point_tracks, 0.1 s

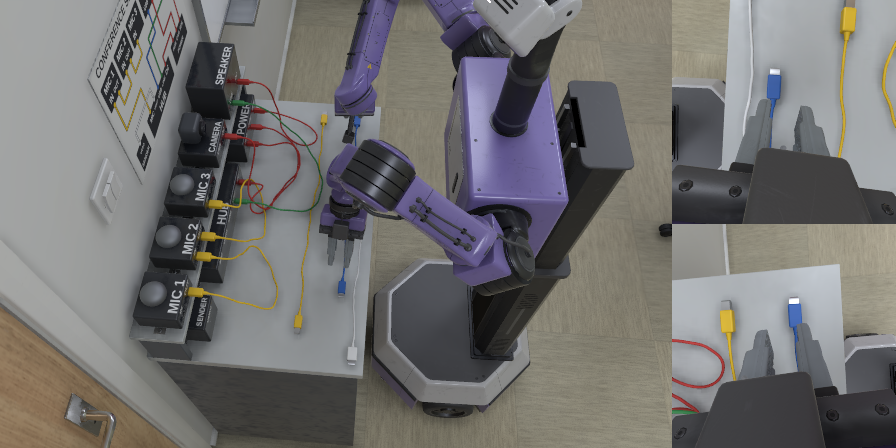R 44 -286 1547, 0 1 100, 100 -1 0, 25. L 8 78 1340, -9 86 50, -98 -16 10, 25. Base. Camera 1271, -1 -51 -86
0: (353.7, 101.4, 1.427)
1: (343.6, 111.2, 1.547)
2: (361.1, 111.0, 1.547)
10: (343.5, 211.2, 1.280)
11: (328.5, 256.6, 1.342)
12: (348.3, 259.9, 1.338)
base: (0.000, 0.000, 0.000)

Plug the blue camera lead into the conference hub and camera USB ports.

0: (354.8, 107.4, 1.451)
1: (347.3, 116.1, 1.572)
2: (364.5, 117.1, 1.569)
10: (344.2, 219.3, 1.295)
11: (331.7, 265.3, 1.355)
12: (351.7, 266.9, 1.352)
